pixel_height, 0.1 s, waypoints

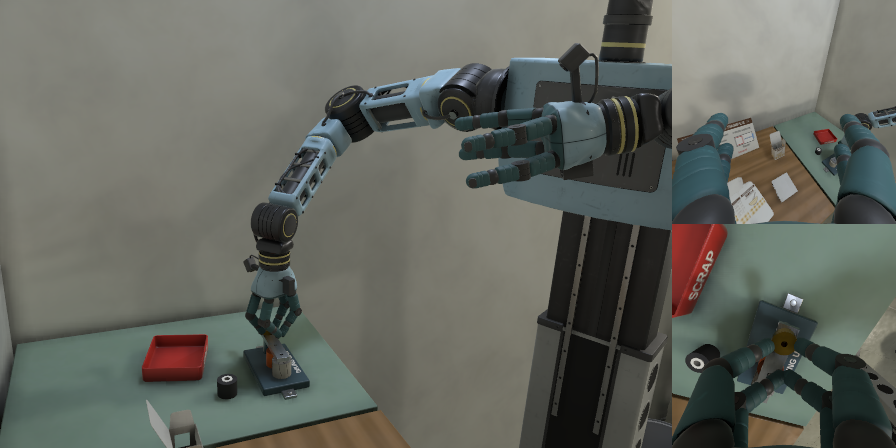R -101 545 1035, 0 100 0, 72 0 70, 17, tips 19 -16 130, 19 17 131, -19 5 126, -19 -5 126. L 155 108 642, -96 22 14, 14 -3 99, 112, tips 19 66 131, 19 -66 131, -19 -66 131, -19 66 131. Camera 620, 1 30 95, 100 -4 0

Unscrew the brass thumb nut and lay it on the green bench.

R273328076500508501483t500499500i500499500m500501500r500501500 L472148512500500500500
